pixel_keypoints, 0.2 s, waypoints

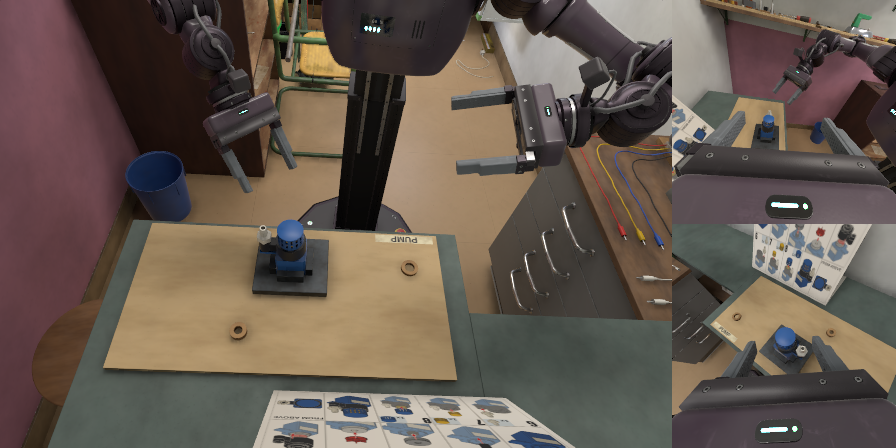R -114 -85 705, 41 87 28, -77 49 -41, 80. L 179 -128 586, -97 5 25, 8 -86 50, 110. Base. Camera 783, 6 -58 -81

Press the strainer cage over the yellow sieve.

done
